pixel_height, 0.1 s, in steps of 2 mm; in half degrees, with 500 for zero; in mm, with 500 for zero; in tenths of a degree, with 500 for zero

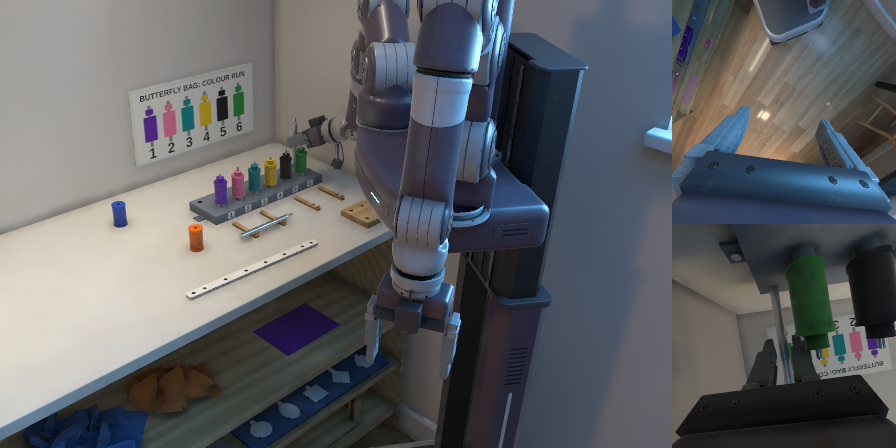R -82 796 1924, -73 42 54, -60 0 -80, 24. L 125 665 824, 0 100 1, 95 0 -31, 94. Base. Camera 1704, 2 48 88, 100 -4 0

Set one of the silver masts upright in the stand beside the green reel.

R295138454500500500502 L407357519500500500500 B500500500
